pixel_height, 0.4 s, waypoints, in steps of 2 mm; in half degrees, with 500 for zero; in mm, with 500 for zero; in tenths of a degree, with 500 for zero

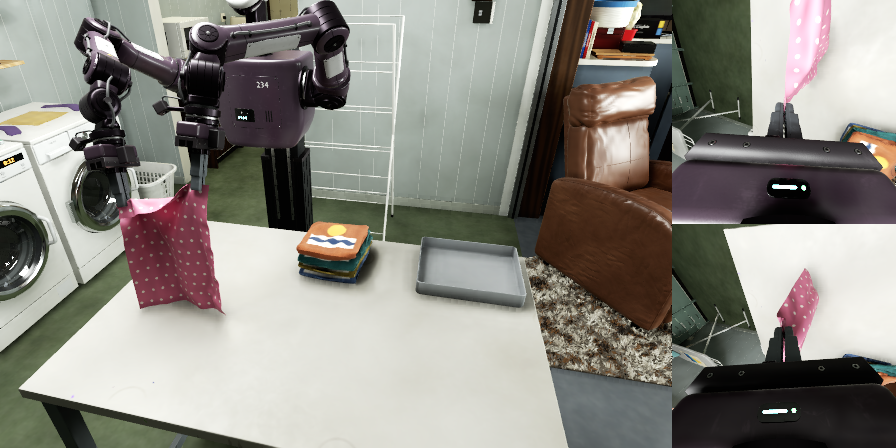R -472 431 843, 18 90 -41, 20 37 91, 3. L -287 374 803, -13 93 -36, 19 38 91, 2. Base. Camera 1513, -1 51 86, 100 1 0

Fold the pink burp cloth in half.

R136205525500500500501 L208189554500500500502 B500500500
